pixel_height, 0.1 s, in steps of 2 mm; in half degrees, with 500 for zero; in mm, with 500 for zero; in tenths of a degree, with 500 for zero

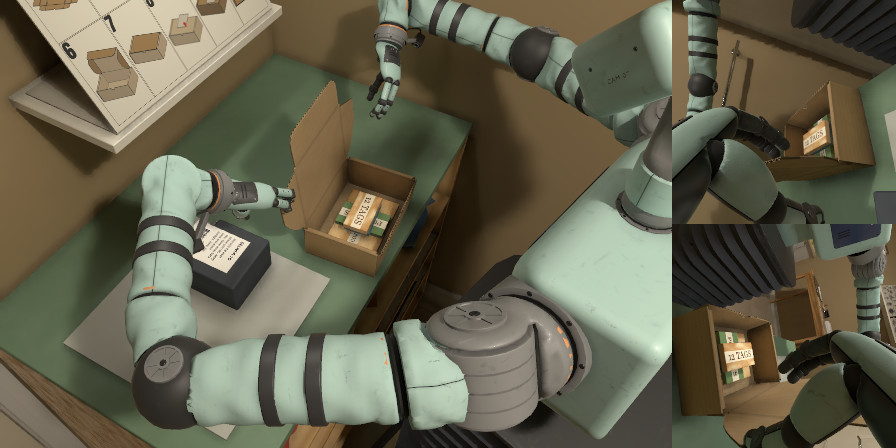R 98 695 880, -39 89 -22, 15 -17 -97, 57, tips 13 5 104, 18 74 105, 3 74 105. L -97 695 593, 8 89 44, -97 18 -18, 57, tips 13 -5 104, 17 -74 105, 3 -75 105. Base. Camera 1695, 2 77 63, 100 -3 0

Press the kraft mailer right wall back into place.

R374103500500500500501t500500500i500500500m500500500 L263206500500500501499t501500500i500500500m500500500 B500500500
